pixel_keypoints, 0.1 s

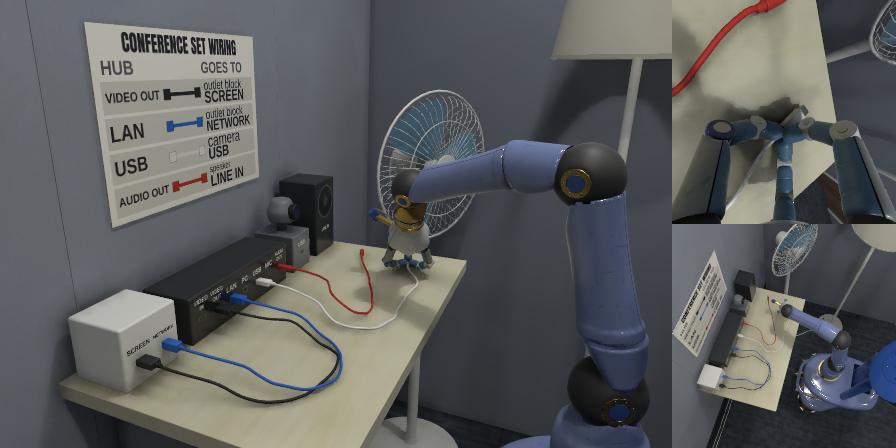R 164 89 1161, 9 62 78, 92 -35 17, 3, tips 0 -10 132, 6 3 130, -9 6 132. Base. Camera 441, 0 -96 -30

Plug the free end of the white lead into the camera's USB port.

R571500496568550497574546496t500502499i499499500m503498498 B500500500
